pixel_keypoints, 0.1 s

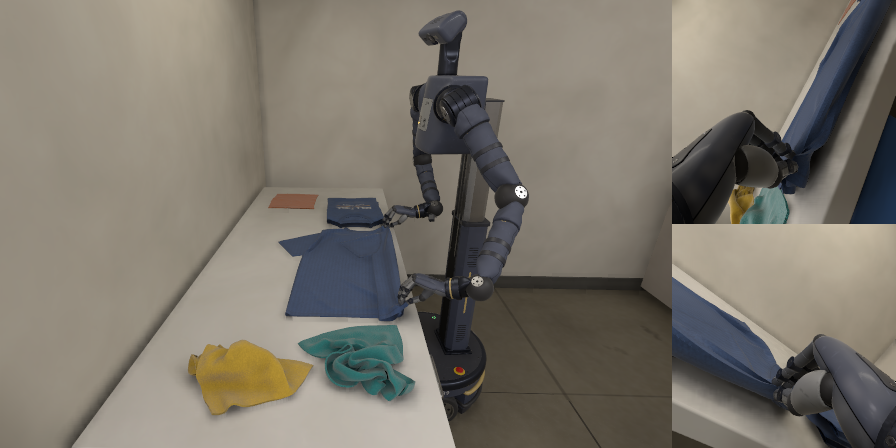R 229 6 1681, -66 69 31, -75 -62 -22, 0, tips 11 37 124, 21 51 126, 3 52 128, -12 47 122, -27 49 109. L 207 230 1129, -66 68 31, 59 73 -35, 0, tips 18 -39 125, 22 -54 127, 2 -50 126, -13 -47 122, -28 -49 110. Base. Camera 1487, 0 -93 -38

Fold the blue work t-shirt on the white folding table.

R571477502553506502550502502t510546473i497475487m503482490r500500500l499500500 L599579503572621503568613503t504454471i496531484m504513492r500500500 B500500500
